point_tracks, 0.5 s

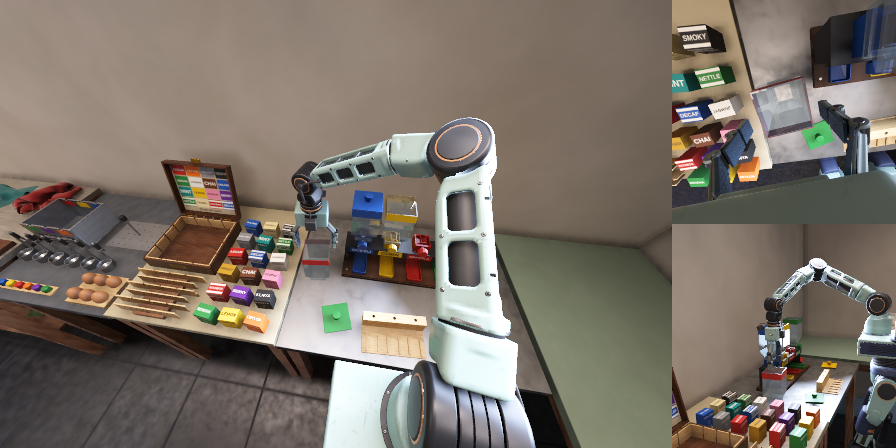R -71 70 788, 1 68 74, 100 3 -3, 112. Base. Camera 831, 0 -68 -74
0: (312.1, 219.6, 0.699)
1: (296.3, 242.5, 0.790)
2: (333.6, 243.6, 0.786)
base: (0.000, 0.000, 0.000)

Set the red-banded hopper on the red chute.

0: (312.9, 224.0, 0.718)
1: (297.2, 245.9, 0.808)
2: (333.7, 247.0, 0.804)
